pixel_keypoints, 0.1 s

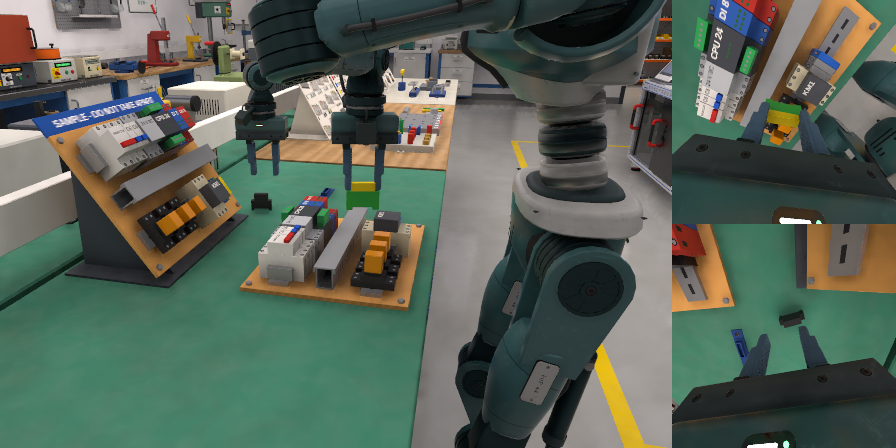R -164 -126 1177, 1 93 37, -100 -2 10, 41. L 47 -73 900, -1 93 36, 100 -1 4, 41. Base. Camera 420, 0 -93 -37

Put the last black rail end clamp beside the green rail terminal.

R422356515437432516413430515 L544330555556428549528426556 B500500500
